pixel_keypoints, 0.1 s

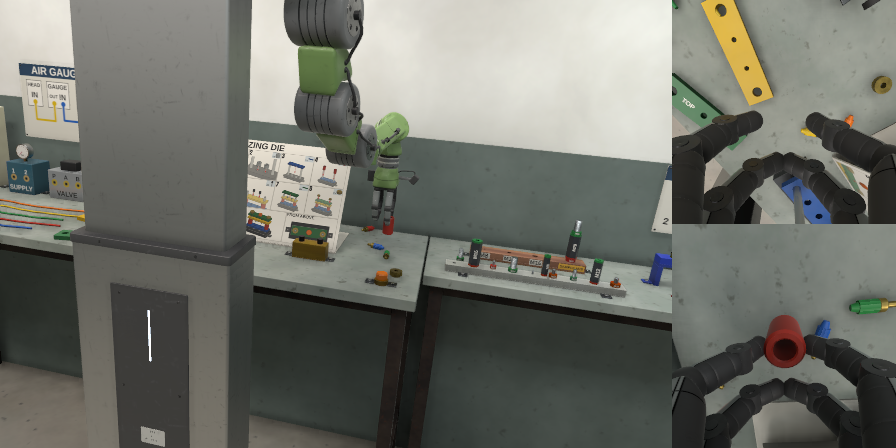R 134 -18 1504, -7 95 30, -25 28 -93, 24, tips 18 -19 147, 18 21 147, -18 6 142, -18 -7 143. L -560 -173 1474, -7 95 29, 74 -15 66, 32, tips 18 24 146, 18 -24 146, -18 -6 146, -18 6 146. Base. Camera 499, 7 -95 -30

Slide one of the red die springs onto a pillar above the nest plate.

R540415464538477460536480468t500514495i500480493m500496498r500504498 L300343500308406498293408502i500500500m500513494r500487494 B500500500
